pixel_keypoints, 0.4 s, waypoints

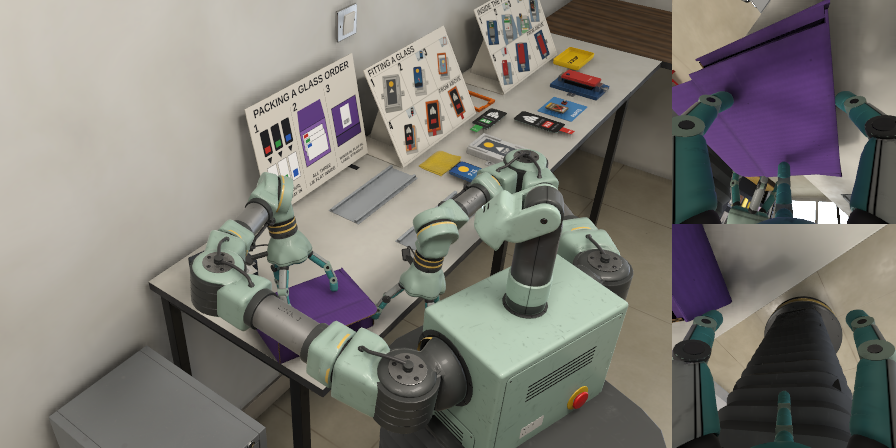R 165 209 1561, -13 84 52, 97 21 -9, 142, tips 0 -81 147, 71 41 147, -71 41 147. L -74 151 1554, 21 89 40, -64 -18 74, 124, tips 0 70 147, 60 -35 147, -61 -35 147. Base. Camera 1134, 0 -80 -60

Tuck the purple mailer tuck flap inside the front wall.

R581559517535616514608640513t500499499i500500500m500500500 L451530500446593499485617502t500499500i500501500m500500500 B500500500
